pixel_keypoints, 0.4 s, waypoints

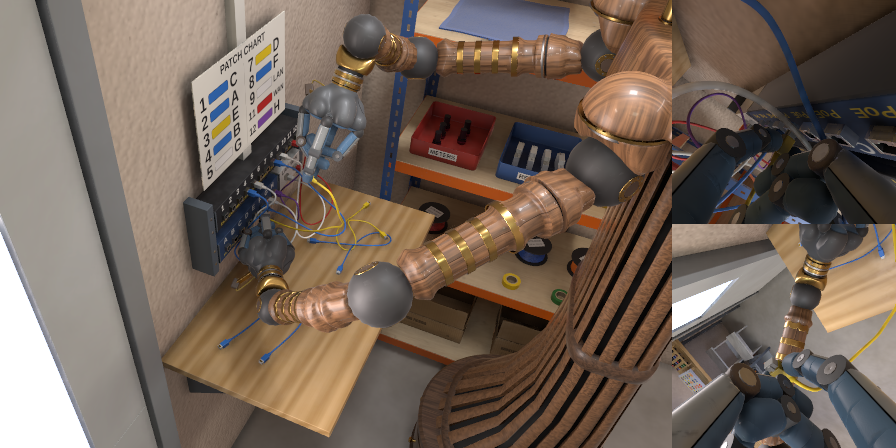R -50 -106 1248, -37 90 24, 92 39 -5, 0, tips 0 20 147, 11 1 180, 0 -24 109, -17 -1 183. L -188 -11 1571, -18 -70 69, -98 4 -21, 0, tips 0 -21 147, 13 -3 180, 0 25 104, -13 -2 180. Base. Camera 1254, 5 -75 -66

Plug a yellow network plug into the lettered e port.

R496338500t500506493i487500493m500498505r513501494 L428542500419492500427491500t500495495i484513491m500501507r516510490 B500500500
